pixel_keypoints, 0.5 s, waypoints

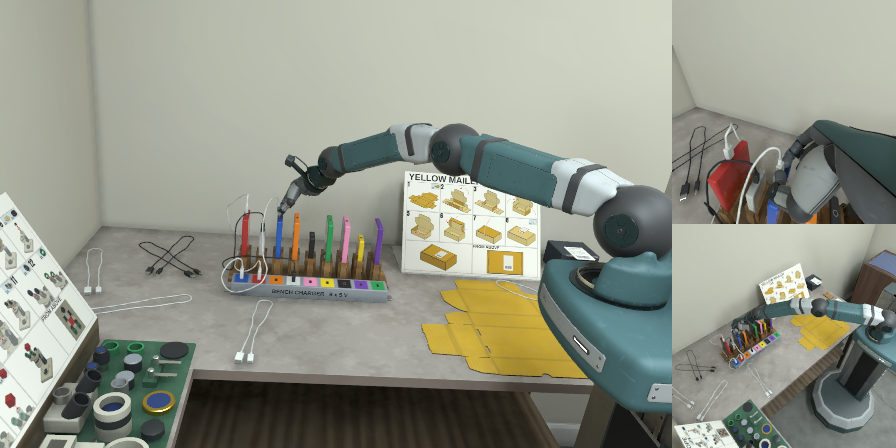R -149 -31 1470, -62 76 20, -4 -29 96, 2, tips 19 34 107, 18 57 109, 7 45 63. Base. Camera 707, 10 -93 -37

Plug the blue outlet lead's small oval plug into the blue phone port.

R471430501443484504444482498t502522485i505479485m500500501 B500500500
